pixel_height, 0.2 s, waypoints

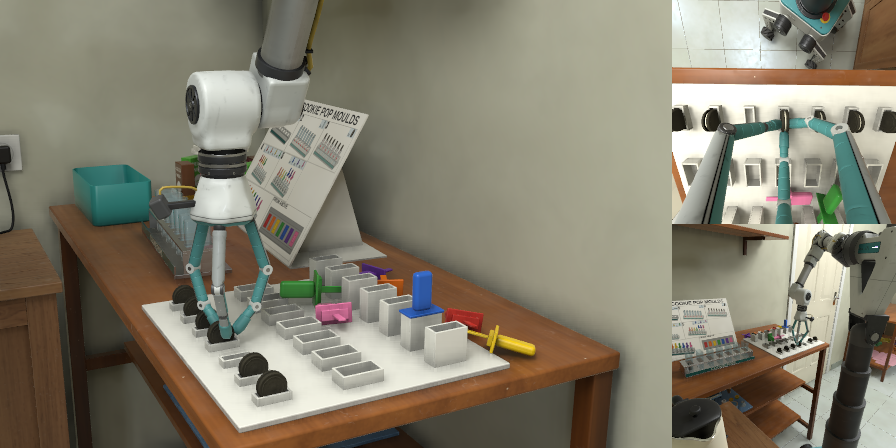R -141 384 970, 0 100 1, 4 -1 100, 10, tips 0 -9 199, 11 7 199, -10 6 199. Base. Camera 419, 0 25 97, 100 0 0

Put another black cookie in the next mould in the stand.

R225304064499502500490t500508497i491494496m509494496 B500500500
